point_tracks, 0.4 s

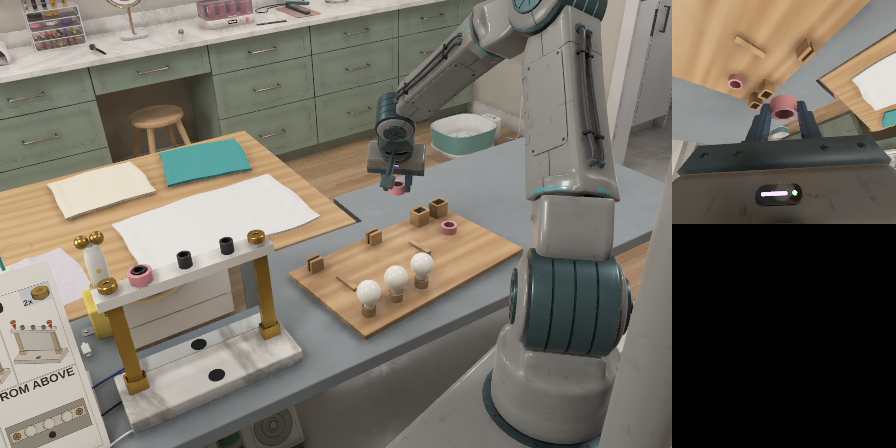R 127 -81 1267, 10 48 87, -99 -8 15, 34. Camera 759, -5 -86 -51
0: (395.4, 150.1, 1.162)
1: (408.9, 184.8, 1.263)
2: (383.0, 183.0, 1.271)

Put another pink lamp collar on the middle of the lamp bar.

0: (389.8, 119.5, 1.060)
1: (393.3, 161.1, 1.164)
2: (370.3, 160.7, 1.162)
